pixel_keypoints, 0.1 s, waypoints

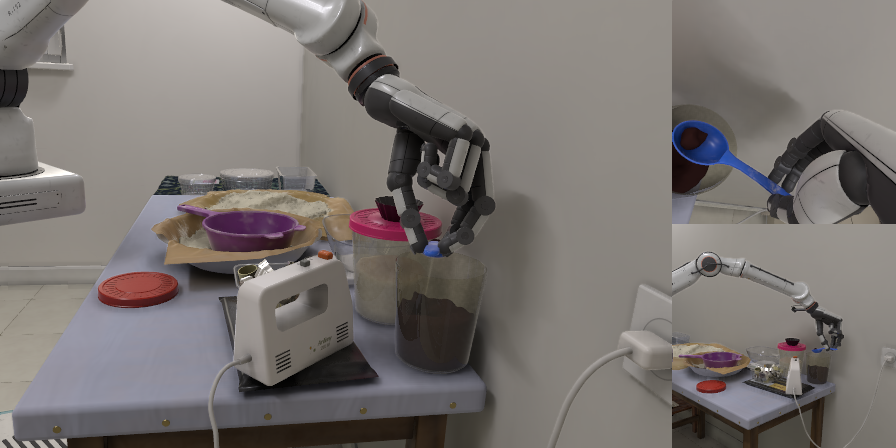R 119 17 665, -6 100 -5, 97 5 -23, 10, tips 21 49 176, 34 80 178, 9 81 178, -14 61 80, -31 59 73. Camera 395, 5 -97 -26

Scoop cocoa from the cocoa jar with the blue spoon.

R612358561608484498624484507t503515496i498491497m499493497r500500499l501500500
